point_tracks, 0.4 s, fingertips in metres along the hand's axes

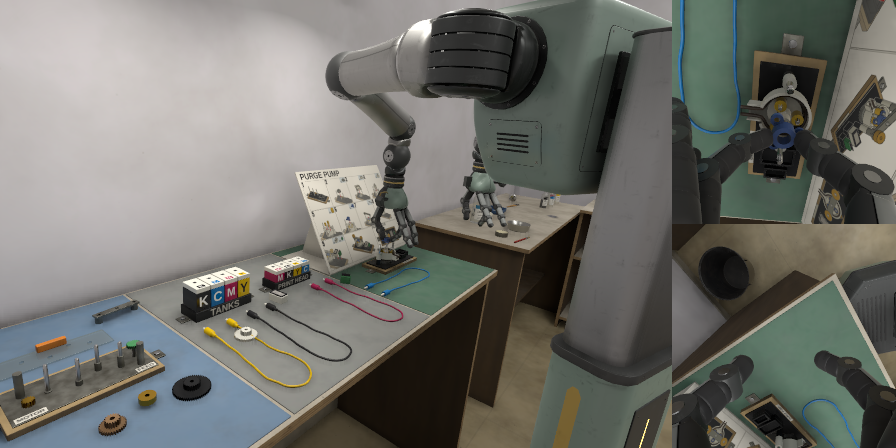R 433 -19 1266, -8 96 27, 34 28 -90, 50, tips 0 -35 145, 23 103 129, 0 33 147, -23 101 131. L 153 34 1188, -7 96 26, -80 -21 56, 15, tips 0 17 145, 23 -84 143, 0 -16 146, -23 -79 145. Base. Camera 427, 7 -96 -26
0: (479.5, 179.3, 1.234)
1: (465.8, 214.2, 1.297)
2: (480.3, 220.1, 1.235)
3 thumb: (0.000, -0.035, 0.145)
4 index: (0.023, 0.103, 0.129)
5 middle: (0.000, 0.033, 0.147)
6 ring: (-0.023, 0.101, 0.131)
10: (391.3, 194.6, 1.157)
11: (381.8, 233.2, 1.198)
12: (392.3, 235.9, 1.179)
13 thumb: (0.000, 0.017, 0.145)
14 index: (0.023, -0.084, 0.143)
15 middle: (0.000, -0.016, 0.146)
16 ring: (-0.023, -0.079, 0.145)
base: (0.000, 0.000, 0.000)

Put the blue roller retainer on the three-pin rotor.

0: (479.3, 179.1, 1.233)
1: (465.6, 214.0, 1.297)
2: (480.1, 220.0, 1.234)
6 ring: (-0.023, 0.103, 0.129)
10: (391.0, 197.0, 1.159)
11: (383.6, 236.0, 1.196)
12: (389.8, 237.6, 1.184)
13 thumb: (0.000, 0.012, 0.143)
14 index: (0.023, -0.089, 0.140)
15 middle: (0.000, -0.007, 0.143)
